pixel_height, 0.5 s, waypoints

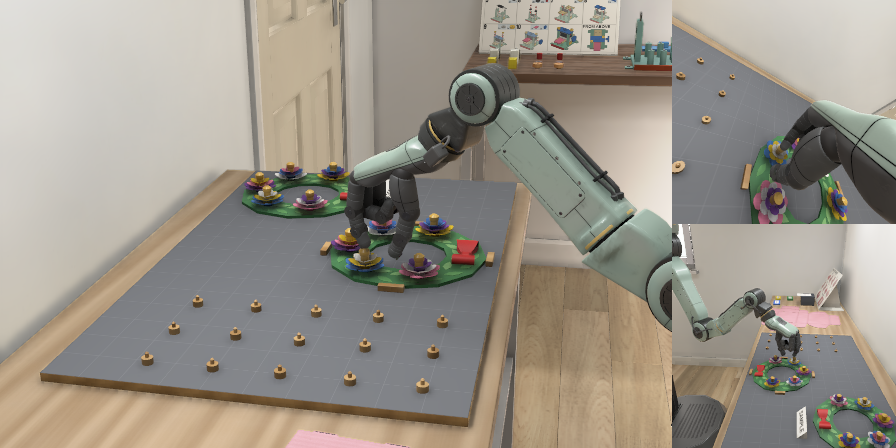R 47 483 1213, -8 100 5, -83 -9 55, 15, tips 19 32 149, 20 81 150, 8 52 89, -13 48 80. Camera 550, -1 35 94, 100 3 0

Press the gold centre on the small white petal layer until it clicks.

R368235072497500495499t500500500i500498501m500500500r500500500
